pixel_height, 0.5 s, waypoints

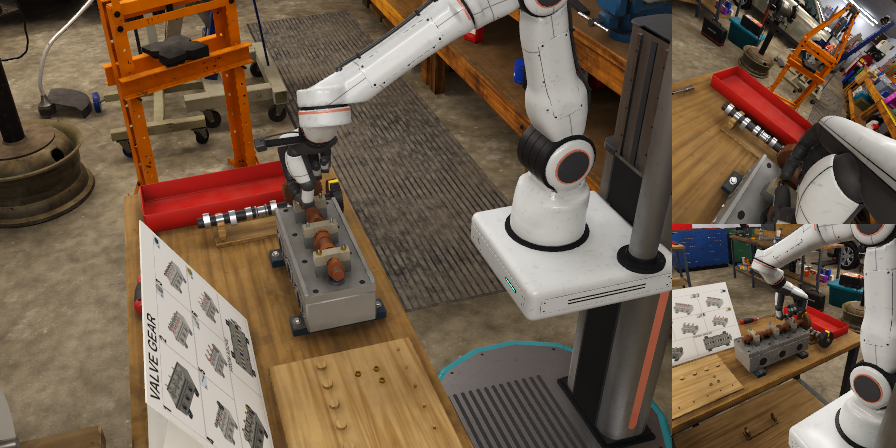R -114 805 1278, -1 100 -1, -33 0 95, 1, tips 25 50 154, 26 84 157, 9 61 105, -14 57 94, -30 55 84. Base. Camera 958, -3 56 83, 100 5 0

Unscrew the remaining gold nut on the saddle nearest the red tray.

R299201151500614499501t500500500i500500501m500500499r500500499l500500500 B500500500
